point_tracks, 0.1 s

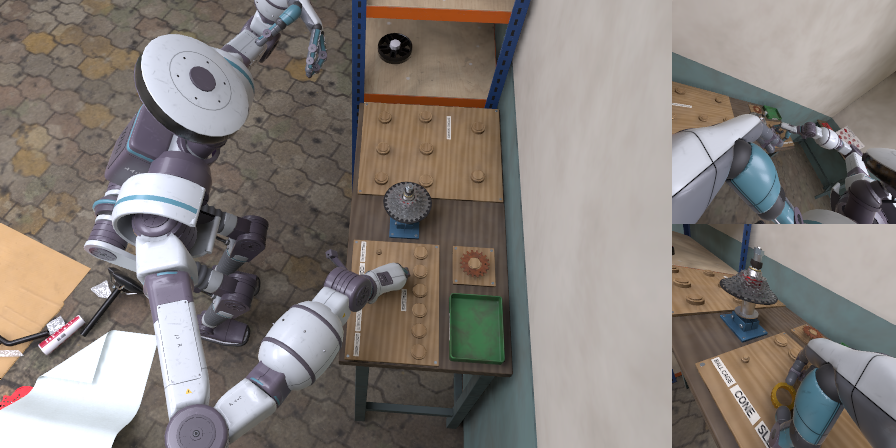R 118 164 1650, -3 34 94, 93 -33 15, 21, tips 24 29 133, 25 86 135, 9 54 83. L -124 -422 1587, -51 85 -9, -86 -51 7, 119, tips 21 14 152, 30 -130 154, 6 -130 154. Base. Camera 2341, -2 -48 -88
0: (385.8, 273.9, 1.537)
1: (373.4, 289.1, 1.646)
2: (388.2, 283.6, 1.653)
3: (0.024, 0.029, 0.133)
4: (0.025, 0.086, 0.135)
5: (0.009, 0.054, 0.083)
10: (310.0, 13.4, 1.598)
11: (261.4, 39.7, 1.592)
12: (309.2, 66.9, 1.582)
13: (0.021, 0.014, 0.152)
14: (0.030, -0.130, 0.154)
15: (0.006, -0.130, 0.154)
base: (0.000, 0.000, 0.000)

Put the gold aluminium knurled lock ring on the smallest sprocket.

0: (386.0, 272.8, 1.531)
1: (376.2, 287.1, 1.642)
2: (385.7, 283.6, 1.646)
3: (0.024, 0.034, 0.132)
4: (0.026, 0.081, 0.134)
5: (0.009, 0.054, 0.080)
10: (310.0, 13.4, 1.598)
11: (261.3, 39.7, 1.592)
12: (309.1, 66.9, 1.582)
13: (0.021, 0.013, 0.152)
